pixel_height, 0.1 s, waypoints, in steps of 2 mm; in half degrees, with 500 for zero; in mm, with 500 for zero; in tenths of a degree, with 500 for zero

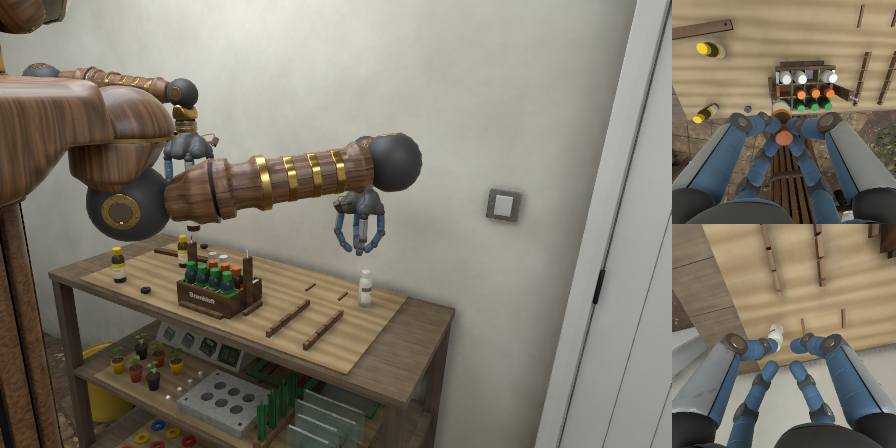R 87 454 1209, -2 100 -1, -8 0 100, 31, tips 0 -26 179, 26 0 179, 0 25 179, -25 0 179. L -404 328 1248, 5 100 -3, 96 -4 28, 19, tips 0 19 177, 20 0 177, 0 -20 178, -19 0 178. Base. Camera 1497, 1 30 95, 100 -5 0

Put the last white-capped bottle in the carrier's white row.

R366251513501497500499t500501499i499500500m500500500r500500500 L198202574500499499485t500488493i483499491m500518489r518500489 B500500500
